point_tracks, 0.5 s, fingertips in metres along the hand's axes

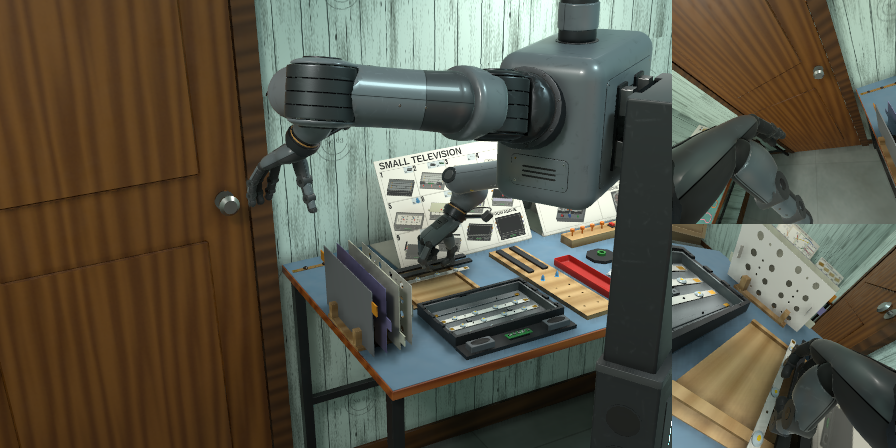R 258 114 2096, 2 92 38, -92 17 -35, 14, tips 18 25 108, 26 68 109, 6 44 75, -13 40 67. L -94 -44 1571, 5 92 38, 81 19 -56, 96, tips 17 13 122, 29 -106 123, 6 -107 125, -18 -107 121. Base. Camera 968, -5 -92 -39
0: (436.2, 224.1, 2.050)
1: (440.9, 265.8, 2.102)
2: (429.3, 268.3, 2.090)
3 thumb: (0.018, 0.025, 0.108)
4 index: (0.026, 0.068, 0.109)
5 middle: (0.006, 0.044, 0.075)
6 ring: (-0.013, 0.040, 0.067)
10: (282.2, 140.4, 1.524)
11: (310.2, 205.5, 1.538)
12: (263.8, 194.8, 1.603)
13 thumb: (0.017, 0.013, 0.122)
14 index: (0.029, -0.106, 0.123)
15 middle: (0.006, -0.107, 0.125)
16 ring: (-0.018, -0.107, 0.121)
base: (0.000, 0.000, 0.000)

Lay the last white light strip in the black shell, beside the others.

0: (435.9, 232.0, 2.055)
1: (440.1, 273.3, 2.108)
2: (428.6, 275.8, 2.095)
4 index: (0.026, 0.067, 0.109)
5 middle: (0.006, 0.044, 0.074)
6 ring: (-0.013, 0.040, 0.066)
10: (282.0, 140.6, 1.525)
11: (310.0, 205.6, 1.539)
12: (263.6, 195.0, 1.603)
